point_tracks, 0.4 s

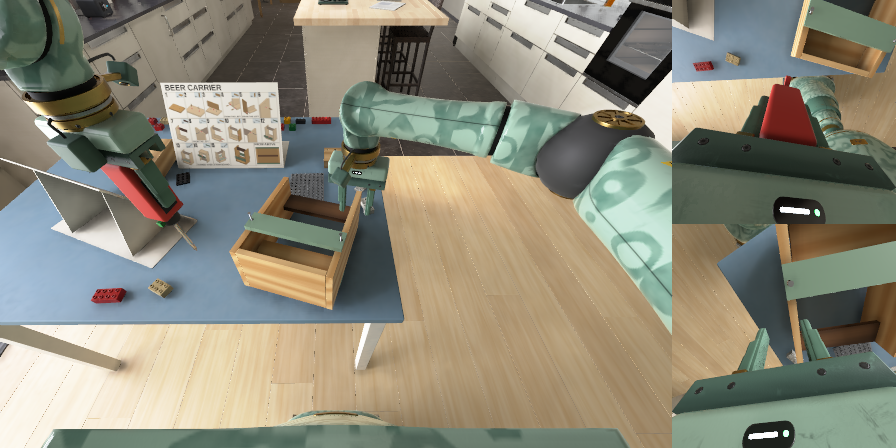R 43 -38 560, -1 69 72, -98 -17 14, 45. L -273 -44 373, 2 63 77, 96 19 -18, 42. Base. Head 0 50. Camera 635, 0 -64 -77
0: (358.6, 158.3, 0.473)
1: (369.0, 208.0, 0.555)
2: (340.0, 203.4, 0.564)
10: (86.9, 114.9, 0.280)
11: (167.7, 196.9, 0.367)
12: (132.9, 189.8, 0.379)
base: (0.000, 0.000, 0.000)
head: (-0.001, 0.874)

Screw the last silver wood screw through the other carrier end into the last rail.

0: (349.7, 170.4, 0.500)
1: (360.6, 216.5, 0.582)
2: (333.4, 210.9, 0.593)
10: (86.3, 114.1, 0.279)
11: (164.7, 195.9, 0.367)
12: (135.4, 189.9, 0.377)
